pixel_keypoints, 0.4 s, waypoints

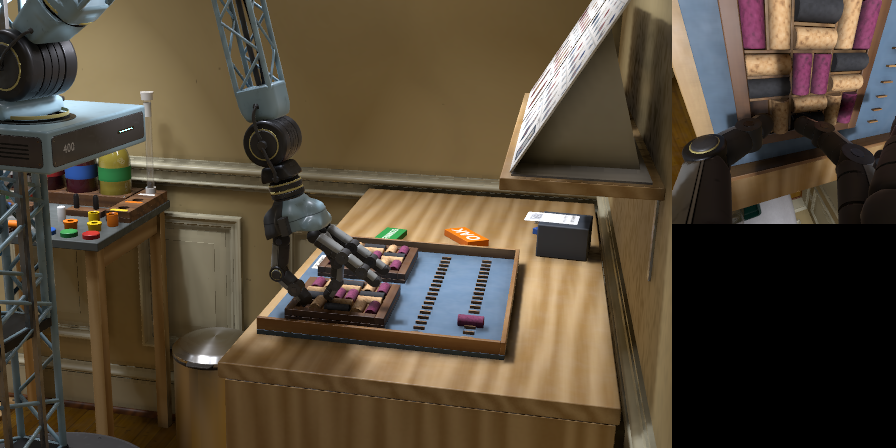R -35 119 1628, 26 95 18, 92 -19 -33, 23, tips 0 -24 176, 30 122 160, 0 22 178, -30 120 161. Camera 616, 1 -96 -27

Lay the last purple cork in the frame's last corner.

R469487493474586494500578496t500497500i500504497m500502500r500504496
